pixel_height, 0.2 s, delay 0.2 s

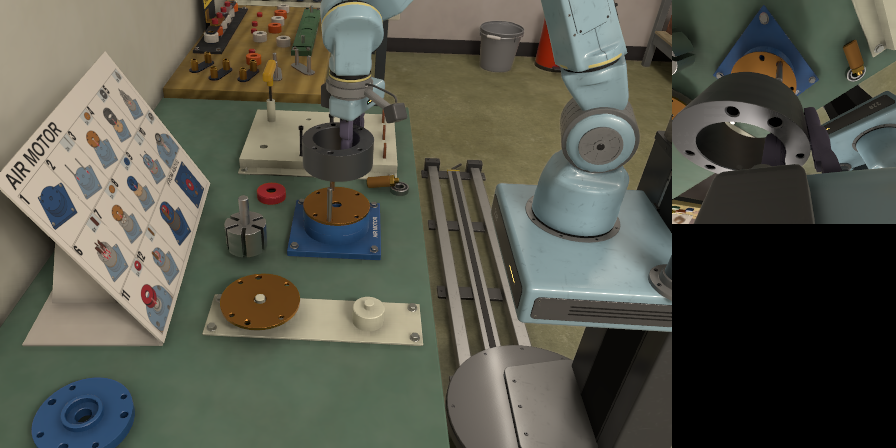R 29 444 844, 1 100 1, 54 -1 84, 21. Base. Camera 574, 1 58 81, 100 -2 0

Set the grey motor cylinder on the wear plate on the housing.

R348144128498501501479 B500500500
